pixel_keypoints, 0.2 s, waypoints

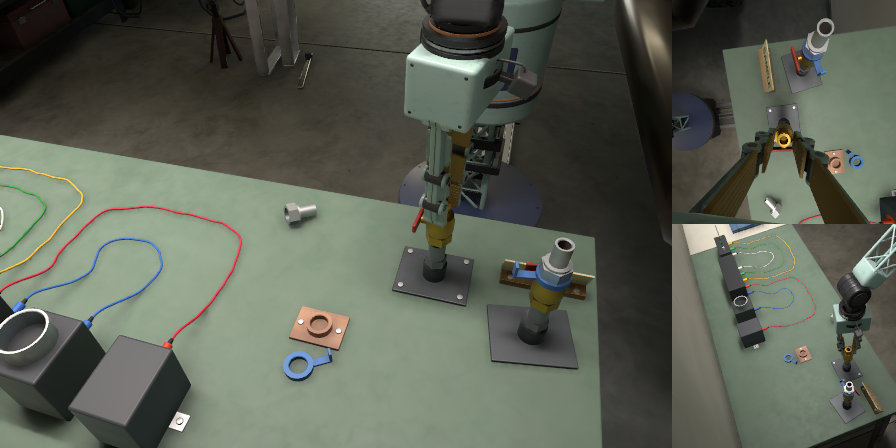R 154 -34 736, 6 70 71, -55 62 -56, 35. Base. Camera 680, -6 -70 -71

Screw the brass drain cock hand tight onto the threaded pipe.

R614360500607445504604482496
